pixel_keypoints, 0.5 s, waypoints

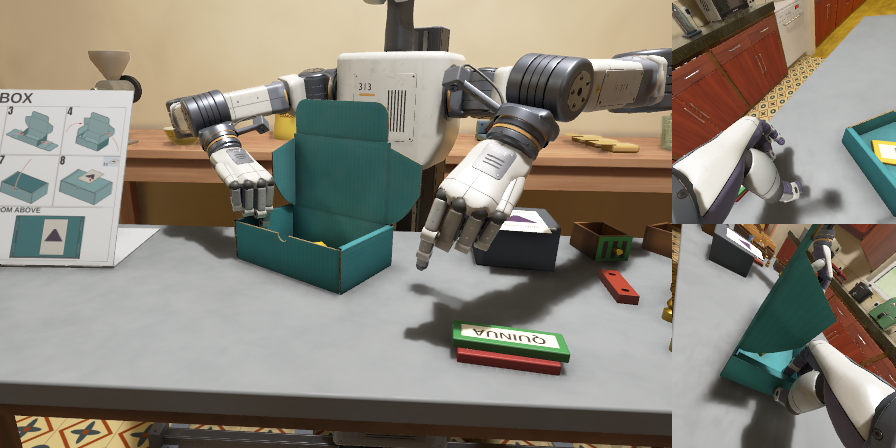R -132 4 773, 7 97 23, 69 12 -71, 0, tips 17 35 124, 17 53 126, 7 45 63, -10 43 56, -22 41 51. L 123 28 544, -25 81 53, 58 -32 75, 42, tips 15 -8 125, 15 -85 126, 6 -44 74, -10 -40 66, -22 -39 59. Base. Camera 287, 1 -95 -31

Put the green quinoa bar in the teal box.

R415401501419505502426507502t505521492i503477490m500500500r500500500l500500500 L737459382670592372678632335t500501500i500500500m500500500r500500500l500500500 B500500500
